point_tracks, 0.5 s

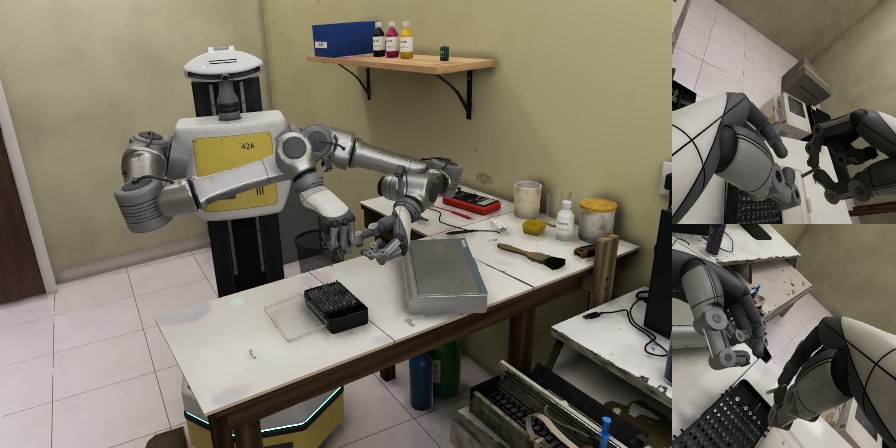R 7 62 1193, 6 93 36, 66 23 -71, 0, tips 18 39 122, 20 58 123, 7 48 70, -11 46 62. L 52 55 1213, -90 40 -15, -38 -59 72, 4, tips 17 -36 122, 19 -66 124, 7 -46 80, -11 -43 71. Base. Camera 649, -6 -93 -36
0: (334.7, 198.8, 1.150)
1: (335.1, 251.0, 1.200)
2: (341.4, 253.5, 1.186)
3: (0.018, 0.039, 0.122)
4: (0.020, 0.058, 0.123)
5: (0.007, 0.048, 0.070)
6: (-0.011, 0.046, 0.062)
10: (408.1, 226.0, 1.231)
11: (356.6, 244.8, 1.222)
12: (361.2, 251.8, 1.205)
13: (0.017, -0.036, 0.122)
14: (0.019, -0.066, 0.124)
15: (0.007, -0.046, 0.080)
16: (-0.011, -0.043, 0.071)
base: (0.000, 0.000, 0.000)

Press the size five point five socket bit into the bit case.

0: (334.7, 197.5, 1.148)
1: (335.0, 249.8, 1.199)
2: (341.3, 252.3, 1.185)
3: (0.017, 0.044, 0.120)
4: (0.020, 0.054, 0.122)
10: (410.0, 224.7, 1.224)
11: (358.3, 244.1, 1.219)
12: (362.7, 251.1, 1.201)
13: (0.017, -0.036, 0.123)
14: (0.019, -0.065, 0.124)
15: (0.007, -0.046, 0.079)
